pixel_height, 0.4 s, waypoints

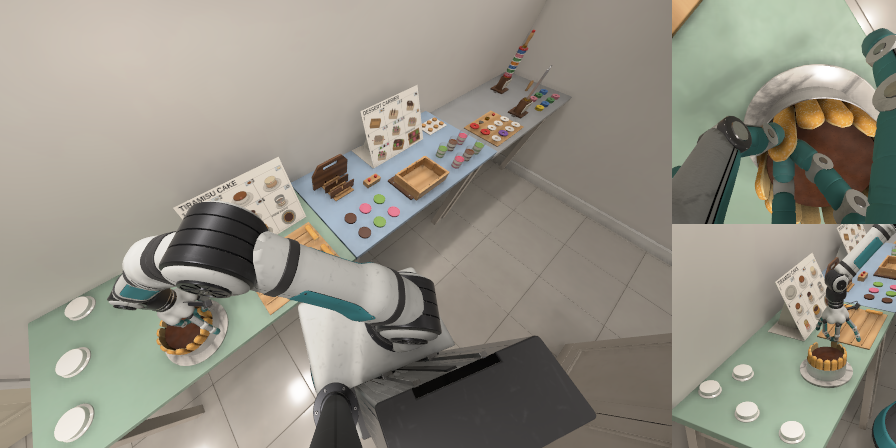R -438 761 154, 7 100 2, -83 7 -56, 9, tips 0 -13 147, 90 -29 144, 7 9 147, -7 10 146, -90 -29 145. Base. Camera 888, 0 84 54, 100 0 0

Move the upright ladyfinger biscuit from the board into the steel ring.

R202313102499500501491t500509495i500500500m497493496r503494496l500500500
